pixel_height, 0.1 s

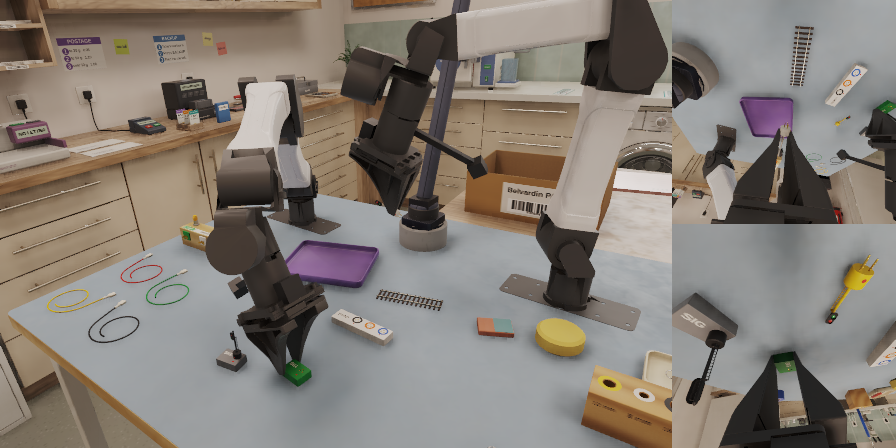R -91 411 476, 34 88 -34, 70 1 71, 24. L 80 265 658, -31 93 20, -53 0 -85, 10. Camera 424, -2 40 92, 100 6 0

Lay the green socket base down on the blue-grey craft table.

R285362014499500501523 L394206160500500500490
